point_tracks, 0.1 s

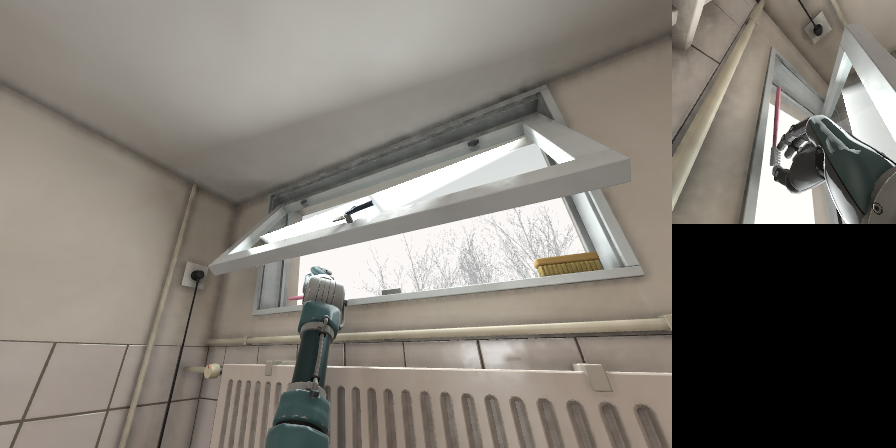R -8 179 728, 54 18 82, -82 -11 56, 20, tips 14 30 124, 21 67 126, 4 62 124, -13 60 121, -27 61 109. Camera 1746, 0 -90 44
0: (304.3, 289.9, 0.629)
1: (338.3, 290.6, 0.717)
2: (326.3, 287.1, 0.739)
3: (0.014, 0.030, 0.124)
4: (0.021, 0.067, 0.126)
5: (0.004, 0.062, 0.124)
6: (-0.013, 0.060, 0.121)
7: (-0.027, 0.061, 0.109)

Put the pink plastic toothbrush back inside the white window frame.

0: (305.3, 292.9, 0.647)
1: (336.0, 292.4, 0.739)
2: (328.5, 290.2, 0.753)
3: (0.016, 0.036, 0.122)
4: (0.021, 0.061, 0.124)
